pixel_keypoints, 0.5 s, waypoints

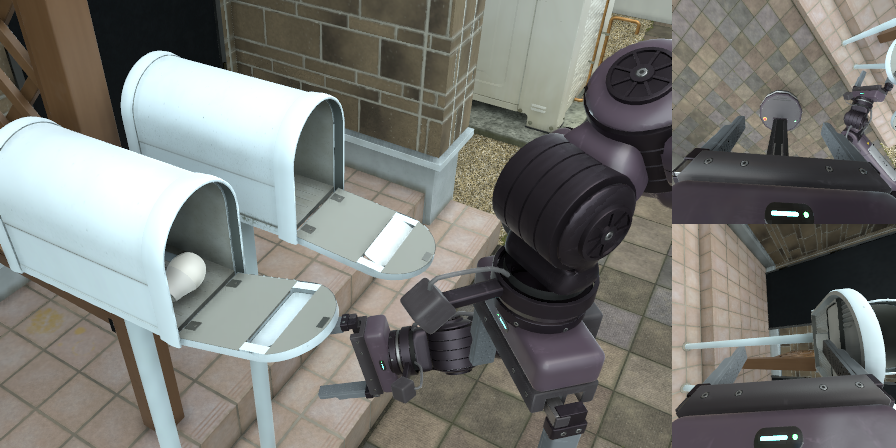R -31 206 1025, -94 17 28, -29 -84 -47, 110. L 142 148 557, 1 78 62, -22 -61 76, 110. Camera 1835, 0 -78 -63

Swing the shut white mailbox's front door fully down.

R574739517516805520483709528 L699615500643682500709869500
